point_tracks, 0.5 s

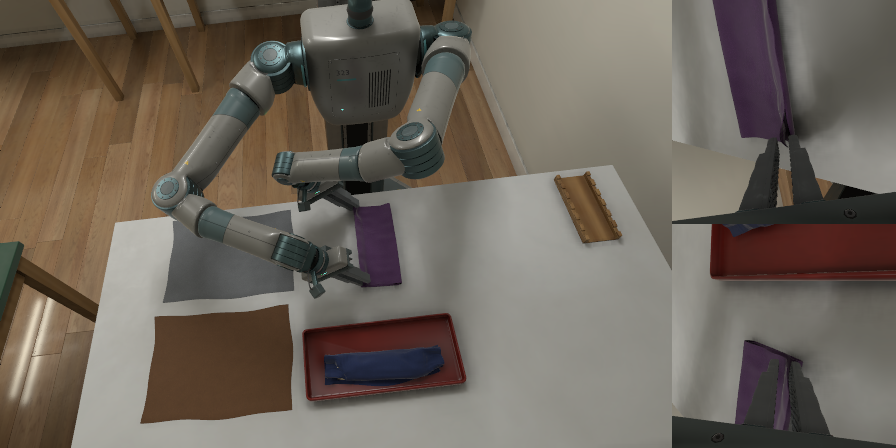R 69 146 1116, 66 32 68, -75 38 54, 14. L 48 -58 1239, 66 32 68, -75 38 54, 13. Base. Camera 1934, -6 -51 -86
0: (331.1, 266.6, 1.034)
1: (366.3, 276.1, 1.106)
2: (356.1, 280.2, 1.125)
10: (323.7, 187.9, 1.157)
11: (346.8, 205.6, 1.248)
12: (355.6, 201.0, 1.230)
base: (0.000, 0.000, 0.000)

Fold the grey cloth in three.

0: (326.2, 264.6, 1.021)
1: (362.5, 274.2, 1.093)
2: (351.4, 278.7, 1.113)
10: (318.8, 185.1, 1.144)
11: (342.0, 203.4, 1.236)
12: (351.8, 198.1, 1.216)
